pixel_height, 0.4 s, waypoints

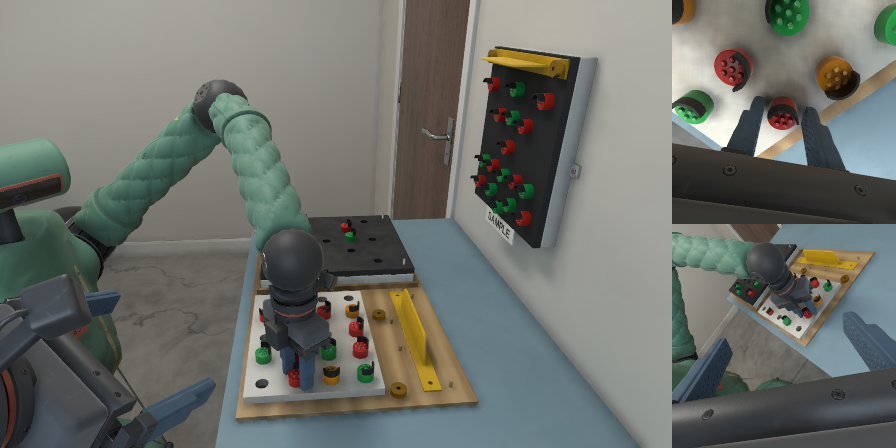R -155 251 305, 34 40 85, 78 37 -49, 110. L -59 521 568, 1 100 0, 66 0 -75, 37. Base. Camera 561, 0 41 91, 100 -1 0

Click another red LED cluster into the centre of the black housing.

R146345310 L296373039500500500477 B500500500
